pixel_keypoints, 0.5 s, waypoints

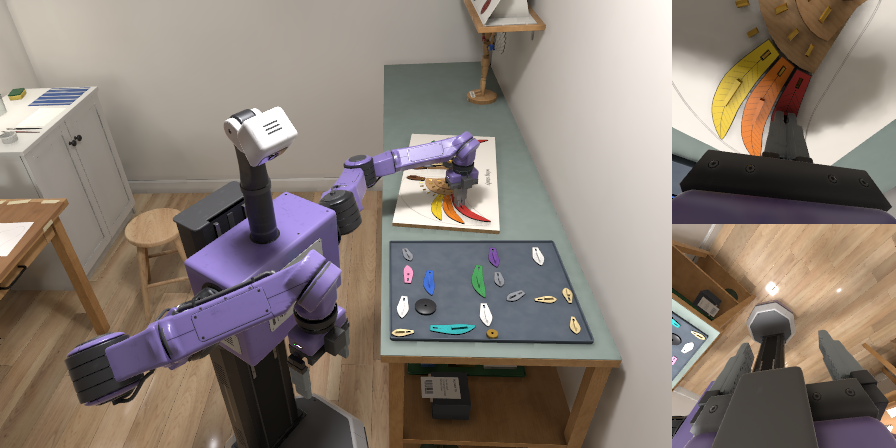R -23 253 912, 7 80 59, -61 50 -61, 94. L 414 -75 1755, 6 80 59, 96 -20 17, 5. Base. Camera 1893, -6 -80 -59

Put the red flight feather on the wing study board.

L624421502626465502616468501 B500500500
